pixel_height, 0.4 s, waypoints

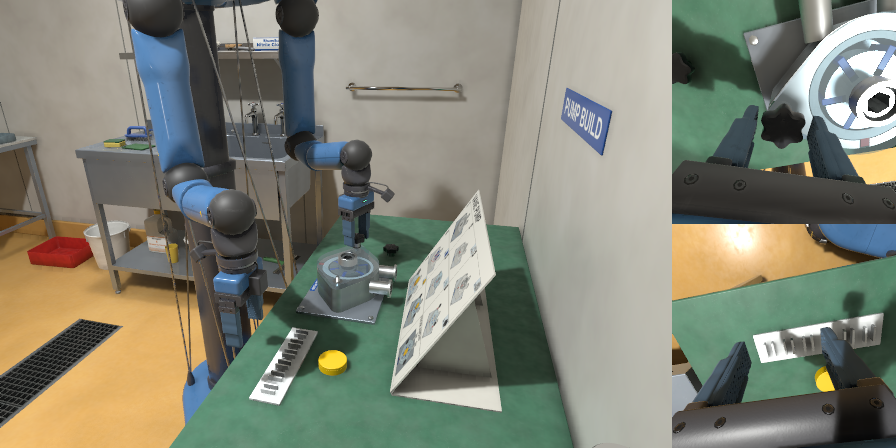R -174 481 686, 0 100 0, 27 0 96, 75. L 47 486 1086, 1 100 0, -63 0 -78, 54. Base. Camera 596, -1 38 92, 100 2 0

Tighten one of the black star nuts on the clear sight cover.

R244325115 L355236110499396501500 B500500500
